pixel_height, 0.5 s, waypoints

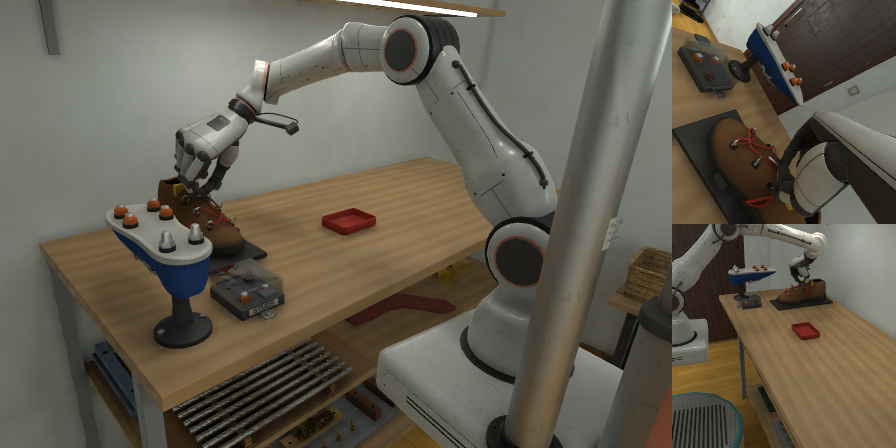R -286 331 957, -34 94 9, -49 -10 -87, 0, tips 24 57 155, 26 74 157, 9 62 95, -14 59 85, -30 57 77. Base. Camera 445, 2 37 93, 100 -4 0

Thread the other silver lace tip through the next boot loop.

R205197107504496501500t501504498i500496498m500500500r500500500l501500500 B500500500
